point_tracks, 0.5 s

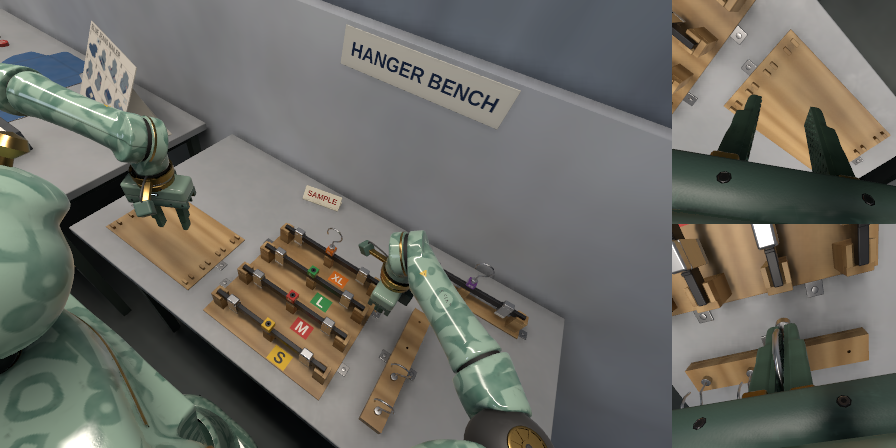R 102 184 689, -13 64 76, 55 -59 59, 3. L -348 -5 652, -14 64 76, -99 -12 -8, 40. Base. Camera 751, 14 -63 -76
0: (394.9, 277.7, 0.598)
1: (377.5, 308.1, 0.683)
2: (382.2, 300.4, 0.696)
10: (155.4, 179.0, 0.561)
11: (158.1, 219.1, 0.650)
12: (187.1, 222.5, 0.655)
base: (0.000, 0.000, 0.000)

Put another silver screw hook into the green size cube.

0: (341.5, 237.4, 0.614)
1: (331.5, 271.2, 0.700)
2: (336.2, 265.2, 0.712)
10: (155.4, 179.0, 0.562)
11: (158.2, 219.0, 0.650)
12: (187.2, 222.5, 0.655)
